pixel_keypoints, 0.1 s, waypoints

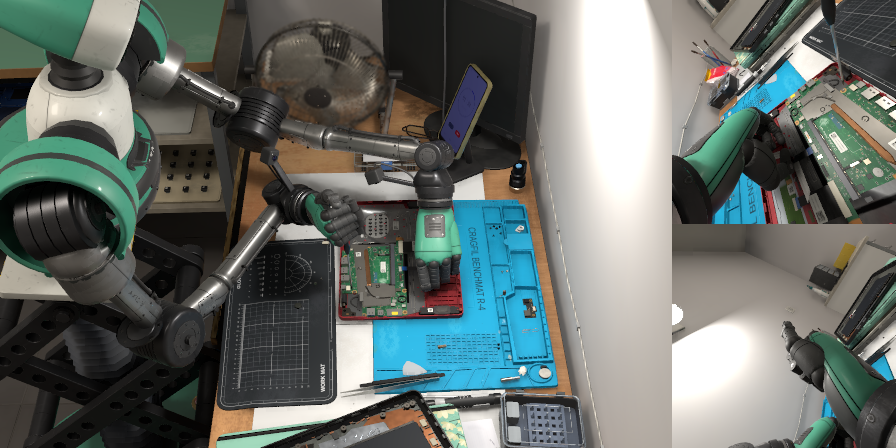R 62 -39 1543, 91 -24 -35, -16 56 -81, 0, tips 54 100 77, 23 46 56, 5 44 53, -12 42 47, -29 41 43. L 156 99 1697, 5 72 69, 3 -69 72, 1, tips 18 -35 106, 18 -59 108, 7 -43 74, -10 -40 65, -21 -39 59. Base. Camera 1246, -6 -73 -68

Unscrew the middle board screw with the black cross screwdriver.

R470493500539457502538467502t501500500i500502500m500503499r500501500l499502499 L589514503588578504589595502i499497504m500500501r500500500l500500499 B500500500
